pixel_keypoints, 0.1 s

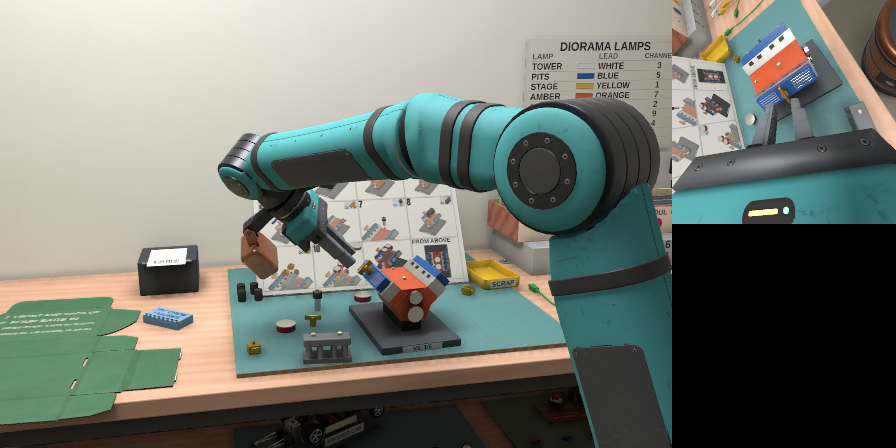R 19 53 1101, 68 64 35, -1 49 -87, 21. Camera 473, -1 -97 -24

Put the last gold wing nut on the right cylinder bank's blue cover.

R452475519494544518492563514
